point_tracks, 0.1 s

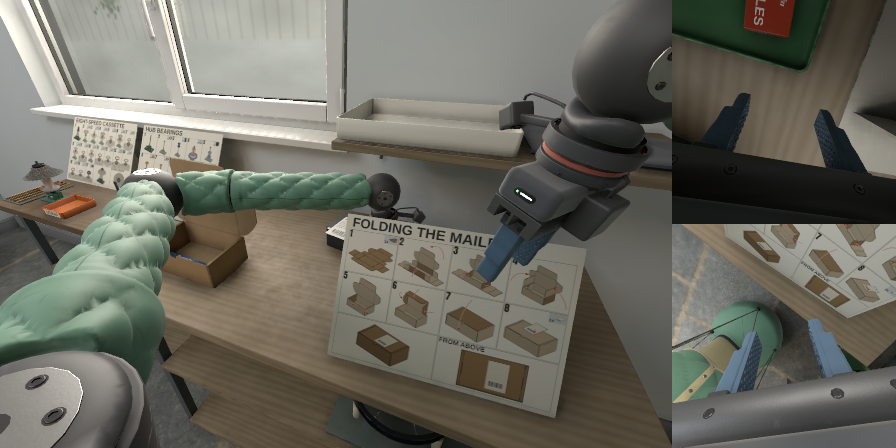R 194 41 334, -9 74 67, 88 -25 40, 48. L 141 104 797, 16 86 48, -30 51 -81, 65. Base. Camera 1325, 0 -85 -52
0: (573.0, 167.9, 0.254)
1: (485.7, 268.8, 0.321)
2: (525.2, 250.7, 0.348)
10: (383.5, 223.0, 0.739)
11: (384.5, 271.5, 0.762)
12: (389.5, 252.2, 0.831)
base: (0.000, 0.000, 0.000)

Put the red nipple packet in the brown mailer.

0: (573.1, 167.9, 0.254)
1: (485.7, 268.8, 0.321)
2: (525.2, 250.7, 0.348)
10: (403.6, 222.4, 0.741)
11: (405.6, 270.9, 0.763)
12: (408.4, 251.6, 0.833)
